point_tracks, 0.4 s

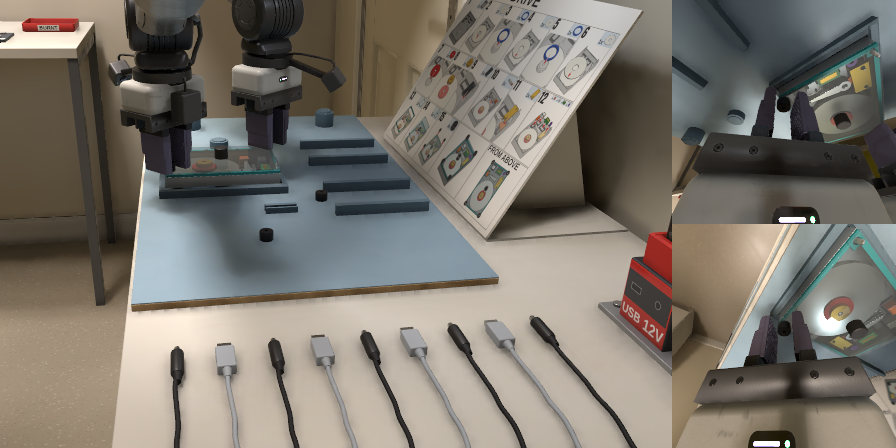R -214 -82 895, -4 92 40, 55 -32 77, 22. L -98 -125 1007, -4 92 40, -55 31 -78, 22. Base. Camera 347, 3 -92 -40
0: (160.9, 63.6, 0.847)
1: (154.7, 162.7, 0.879)
2: (178.7, 154.6, 0.912)
10: (266.6, 50.5, 0.959)
11: (257.1, 138.8, 0.991)
12: (275.3, 132.5, 1.023)
base: (0.000, 0.000, 0.000)

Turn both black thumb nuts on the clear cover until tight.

0: (161.5, 64.0, 0.847)
1: (160.8, 164.1, 0.877)
2: (174.5, 154.0, 0.914)
10: (266.5, 50.5, 0.959)
11: (262.4, 139.7, 0.988)
12: (270.8, 131.7, 1.026)
